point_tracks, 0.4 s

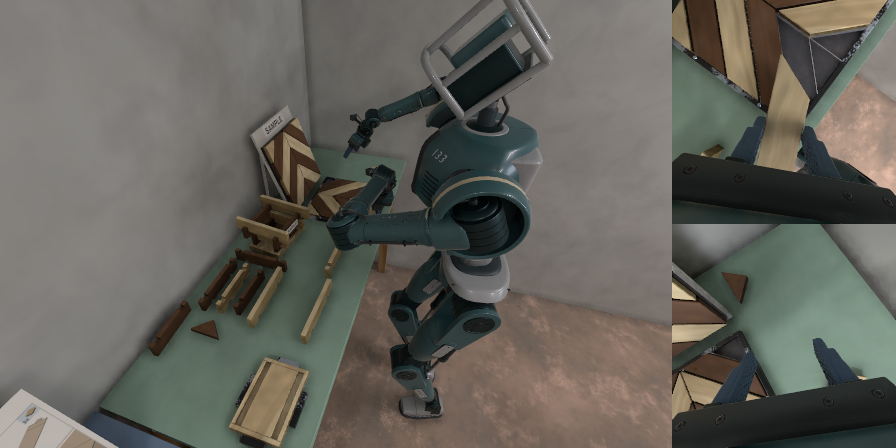R 70 -329 1510, -38 48 79, 60 -52 61, 72. L 126 -44 1217, -12 51 85, 99 0 13, 47. Base. Camera 837, -2 -77 -64
0: (362.0, 132.7, 1.415)
1: (344.4, 155.0, 1.482)
2: (356.0, 147.2, 1.538)
10: (376.5, 191.9, 1.115)
11: (378.1, 211.1, 1.221)
12: (360.4, 211.0, 1.213)
base: (0.000, 0.000, 0.000)

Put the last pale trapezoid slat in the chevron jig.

0: (361.9, 132.7, 1.415)
1: (344.4, 155.0, 1.482)
2: (355.9, 147.2, 1.538)
10: (376.5, 191.9, 1.114)
11: (376.7, 211.0, 1.221)
12: (361.7, 210.9, 1.213)
base: (-0.018, -0.069, 0.118)
